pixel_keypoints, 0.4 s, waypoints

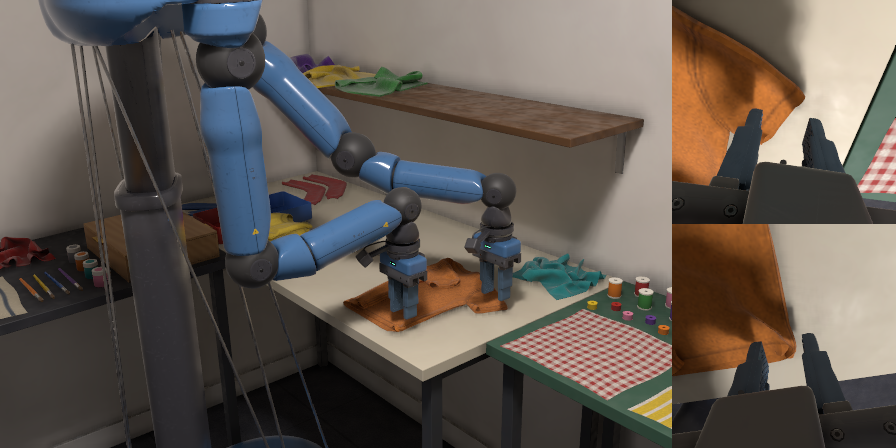R 139 174 1595, 4 93 35, 58 27 -77, 32. L 342 142 1657, 6 94 34, 57 25 -78, 38. Base. Camera 766, -5 -94 -34

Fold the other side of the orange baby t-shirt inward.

R567564507560637506577651506 L659539506668623507649609506 B500500500
